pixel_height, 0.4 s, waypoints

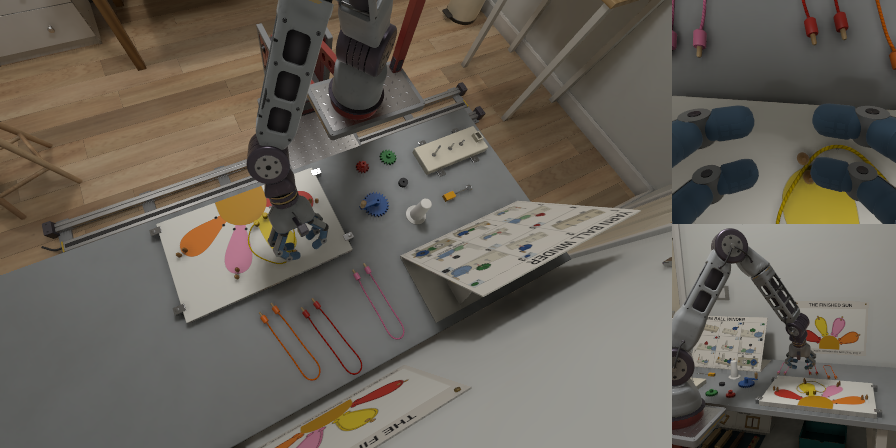R -14 697 189, 27 85 -45, -86 0 -51, 32, tips 18 -24 131, 18 24 130, -18 24 131, -18 -24 130. Base. Camera 790, 8 94 34, 100 -9 0

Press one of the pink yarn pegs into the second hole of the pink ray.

R354280060529524514501t500500500i500500500m500501501r500499501
